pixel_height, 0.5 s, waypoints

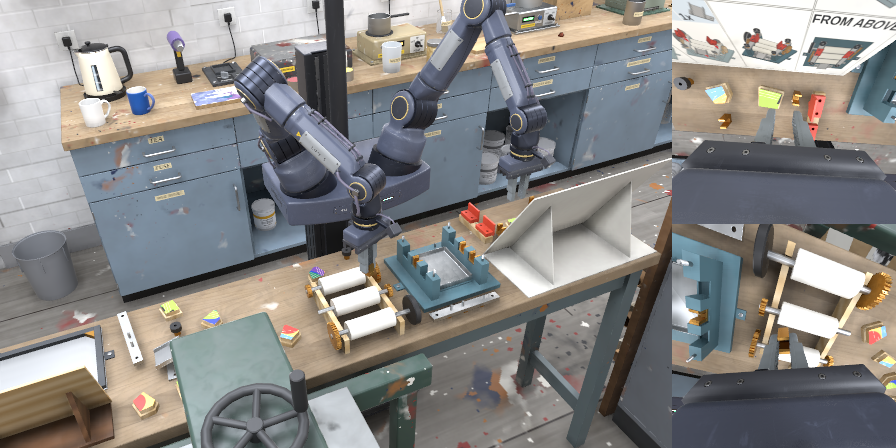R 36 839 1045, 0 100 0, -71 0 -70, 14. L 455 833 1320, 0 100 0, -92 0 -38, 24. Base. Camera 964, -3 57 82, 100 5 0

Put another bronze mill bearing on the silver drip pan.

R422254122500544500486 L534178109500501500500 B500500500
